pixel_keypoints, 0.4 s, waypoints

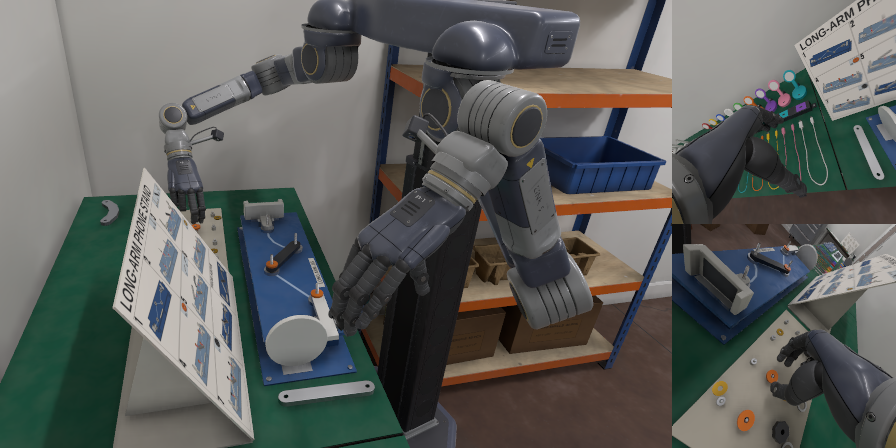R -349 -24 1196, -5 88 46, 42 44 -79, 33, tips 15 23 125, 24 71 125, 7 71 125, -10 40 66, -22 39 60. L 54 86 559, -6 88 47, 87 -19 46, 96, tips 15 12 123, 21 -106 124, 4 -106 125, -13 -107 122, -28 -104 102. Base. Camera 613, 6 -88 -47

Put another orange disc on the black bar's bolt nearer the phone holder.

R356433511357491513361508508t500499499i500500499m500500500r500500500l501500499 L557471500 B500500500
